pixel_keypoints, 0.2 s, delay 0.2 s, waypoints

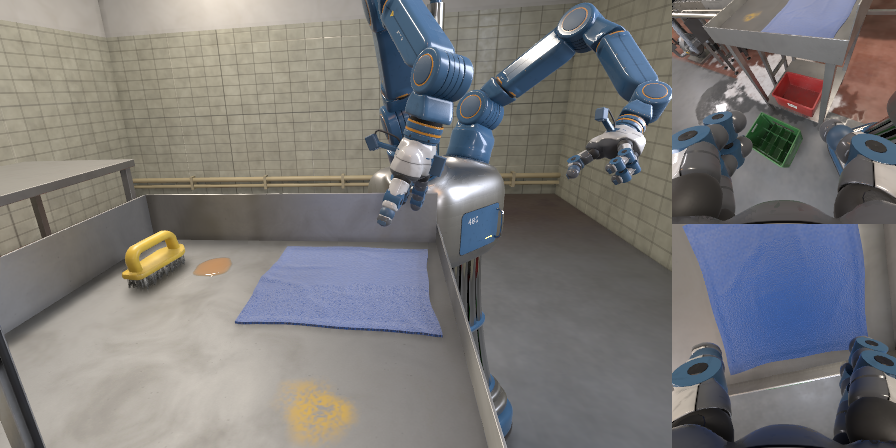R 110 -32 681, -24 90 37, 43 -24 87, 115, tips 0 -72 116, 15 70 117, -15 70 117. L 551 -114 834, -67 72 -19, -38 -11 92, 67, tips 0 46 116, 15 -44 118, -15 -44 118. Camera 1275, -4 -95 -32

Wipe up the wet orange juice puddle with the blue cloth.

R556415562524521540525488549 L753351409700416424733420426t500496500i500503500m500503500
